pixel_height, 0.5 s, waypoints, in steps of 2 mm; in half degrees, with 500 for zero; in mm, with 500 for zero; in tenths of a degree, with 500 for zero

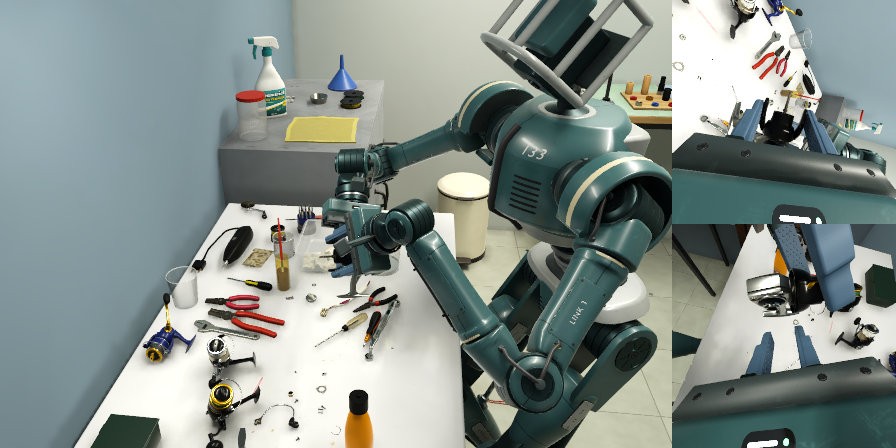R 13 650 1003, -5 68 -73, -94 -28 -20, 30. L -14 604 958, -57 62 53, -15 -72 68, 56. Base. Camera 1609, -1 49 87, 100 2 0

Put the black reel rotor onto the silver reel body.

R350245490500502500500 L336255502500502507491 B500500500
